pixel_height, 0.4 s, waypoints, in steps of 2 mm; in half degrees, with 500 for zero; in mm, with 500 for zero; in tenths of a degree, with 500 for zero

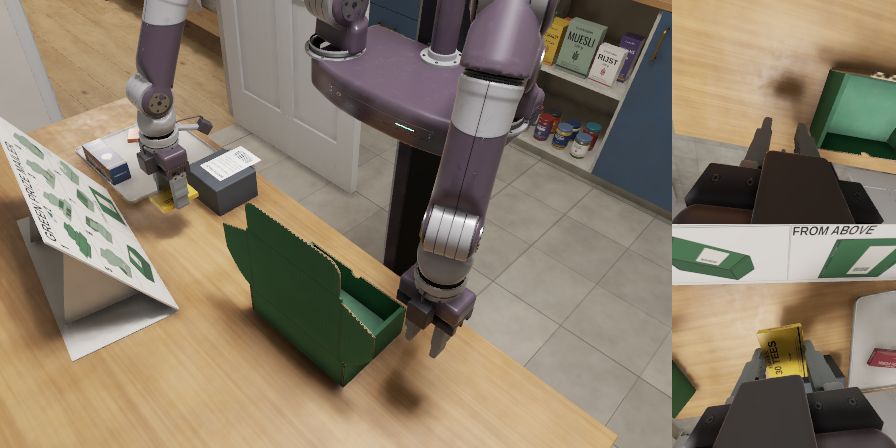R -308 694 825, -1 100 1, -70 -1 71, 54. L 154 661 465, 0 100 0, -73 0 68, 34. Base. Camera 1617, 2 68 73, 100 -3 0

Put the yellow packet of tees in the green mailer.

R237206477500499499490 L425337478 B500500500
